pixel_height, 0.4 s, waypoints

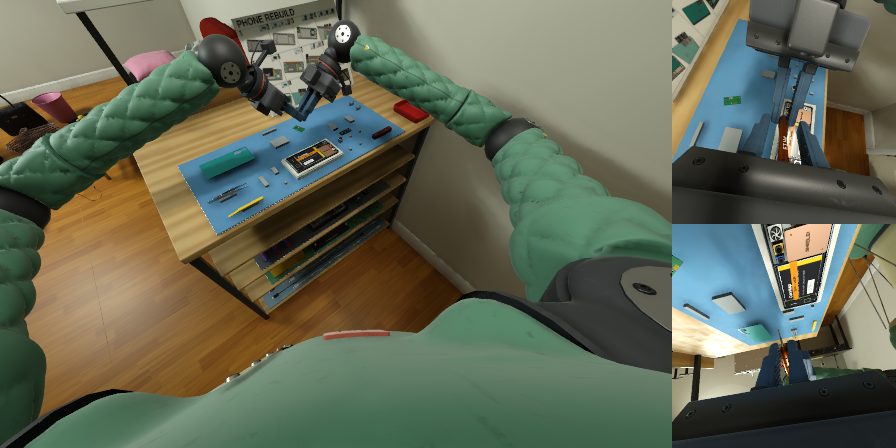R -99 365 619, -58 67 -46, 62 0 -78, 12. L -115 351 604, 53 74 42, 62 0 -78, 38. Base. Camera 506, 0 83 55, 100 0 0

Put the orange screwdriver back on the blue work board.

R302113140501503498489 L269095218500500500500 B500500500
